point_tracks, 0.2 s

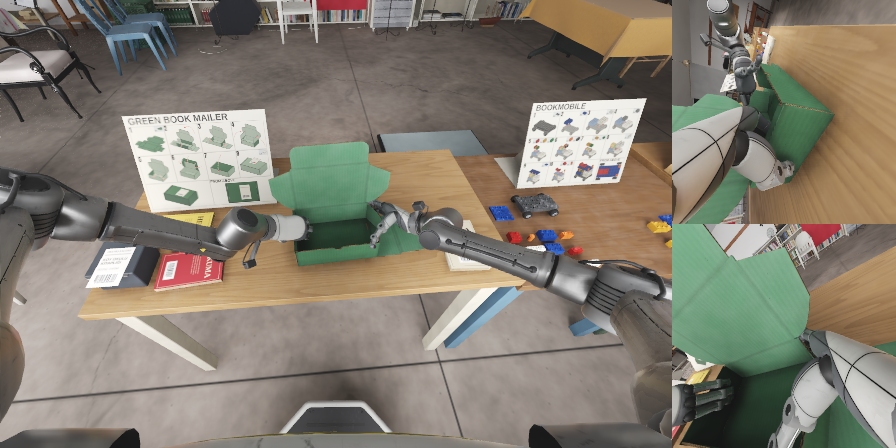R 77 2 802, -90 38 21, -7 -61 79, 104, tips 6 -40 114, 24 141 114, 6 139 116, -12 140 111. L -121 30 813, -7 8 99, -99 10 -8, 4, tips 17 -42 132, 25 -61 134, 7 -62 134, -12 -62 132. Base. Head 0 50. Camera 680, 0 -64 -77
0: (399.0, 207.9, 0.777)
1: (363.9, 237.2, 0.753)
2: (357.9, 211.6, 0.851)
3: (0.006, -0.040, 0.114)
4: (0.024, 0.141, 0.114)
5: (0.006, 0.139, 0.116)
6: (-0.012, 0.140, 0.111)
10: (291.2, 231.0, 0.694)
11: (290.9, 233.4, 0.812)
12: (298.9, 232.6, 0.814)
13: (0.017, -0.042, 0.132)
14: (0.025, -0.061, 0.134)
15: (0.007, -0.062, 0.134)
16: (-0.012, -0.062, 0.132)
base: (0.000, 0.000, 0.000)
head: (-0.008, 0.878)

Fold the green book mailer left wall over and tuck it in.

0: (397.8, 210.4, 0.781)
1: (363.0, 239.8, 0.759)
2: (356.9, 213.7, 0.855)
3: (0.005, -0.033, 0.119)
4: (0.024, 0.136, 0.117)
5: (0.007, 0.138, 0.116)
6: (-0.012, 0.139, 0.112)
10: (290.9, 230.9, 0.694)
11: (291.2, 231.9, 0.812)
12: (298.0, 231.2, 0.814)
13: (0.017, -0.070, 0.119)
14: (0.023, -0.048, 0.129)
15: (0.006, -0.055, 0.131)
16: (-0.012, -0.057, 0.130)
head: (-0.010, 0.877)
